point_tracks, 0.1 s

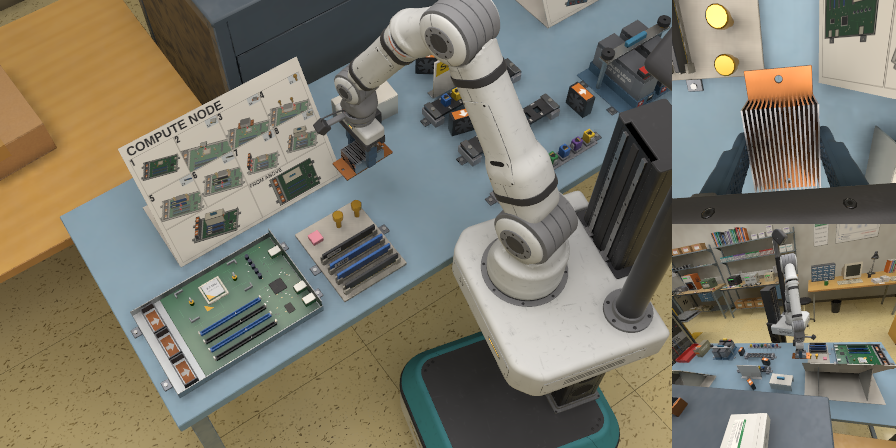R 56 -155 1792, 7 53 85, -57 -67 47, 56. Base. Camera 1558, -6 -54 -84
0: (358.5, 115.1, 1.691)
1: (371.3, 162.0, 1.774)
2: (350.7, 139.7, 1.810)
base: (0.000, 0.000, 0.000)

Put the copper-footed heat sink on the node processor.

0: (337.4, 136.6, 1.668)
1: (350.0, 181.8, 1.754)
2: (332.4, 161.6, 1.785)
